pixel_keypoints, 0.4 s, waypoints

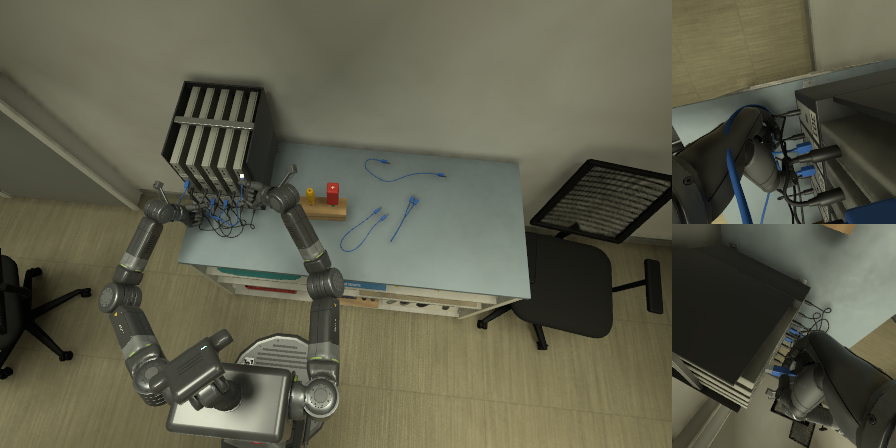R -320 -136 1189, -91 -39 14, 3 28 96, 1, tips 15 35 106, 19 56 108, 6 45 63, -10 43 56, -22 42 51. L -494 -60 1393, 78 -20 60, 52 -34 -79, 18, tips 17 -24 106, 17 -71 108, 6 -43 74, -10 -40 66, -21 -39 60. Base. Camera 1354, 1 -36 -93

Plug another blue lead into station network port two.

R435458499402437503403438495t501504498i501494496m500500500r500500500l500500500 L328502449365497450362497451t499500500i500501499m500500500r500500500l500500500 B500500500
